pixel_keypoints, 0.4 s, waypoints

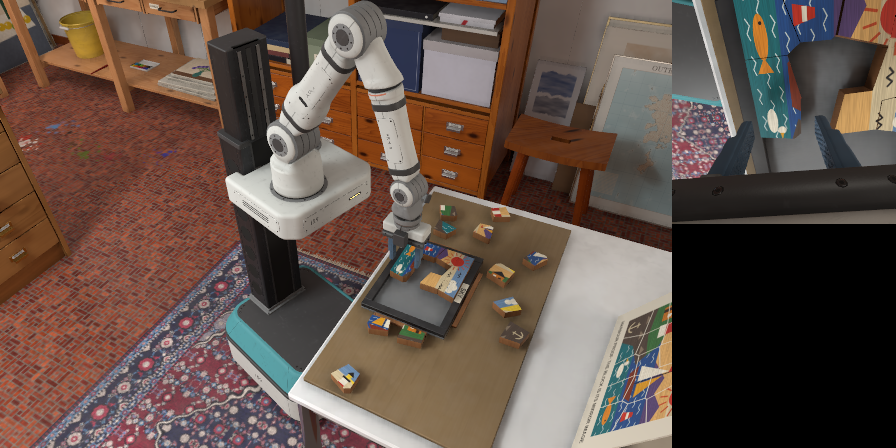R 179 89 1430, 4 76 64, 85 31 -42, 59. Base. Camera 1078, -4 -76 -65

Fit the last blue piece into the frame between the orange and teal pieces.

R622487499601539491635541508 B500500500
